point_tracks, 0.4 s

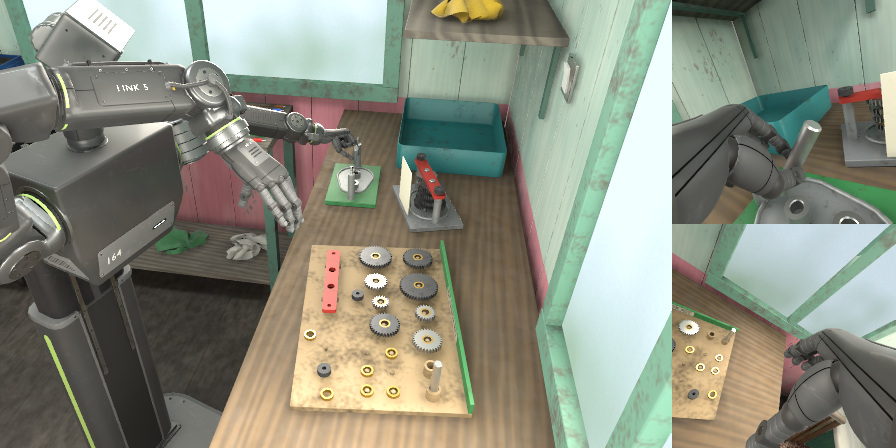R -102 -21 841, -1 82 57, 89 27 -37, 81, tips 13 -10 103, 18 89 104, 3 90 105, -11 90 102, -24 88 86. L 53 -210 1654, 59 75 31, -71 66 -25, 4, tips 16 -27 104, 16 -49 105, 5 -38 52, -9 -36 47, -18 -35 43. Base. Camera 883, 0 -82 -57
0: (263.3, 138.2, 0.772)
1: (241.5, 200.9, 0.859)
2: (296.9, 218.1, 0.822)
3: (0.013, -0.010, 0.103)
4: (0.018, 0.089, 0.104)
5: (0.003, 0.090, 0.105)
6: (-0.011, 0.090, 0.102)
7: (-0.024, 0.088, 0.086)
10: (328.9, 121.3, 1.616)
11: (349.7, 155.9, 1.651)
12: (355.3, 150.8, 1.657)
13: (0.016, -0.027, 0.104)
14: (0.016, -0.049, 0.105)
15: (0.005, -0.038, 0.052)
16: (-0.009, -0.036, 0.047)
17: (-0.018, -0.035, 0.043)
base: (0.000, 0.000, 0.000)

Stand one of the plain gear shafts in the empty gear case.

0: (263.3, 138.2, 0.772)
1: (241.6, 201.0, 0.859)
2: (296.9, 218.1, 0.822)
10: (324.8, 122.7, 1.637)
11: (351.4, 153.1, 1.654)
12: (354.8, 149.0, 1.664)
13: (0.019, -0.047, 0.096)
14: (0.017, -0.030, 0.097)
16: (-0.009, -0.035, 0.047)
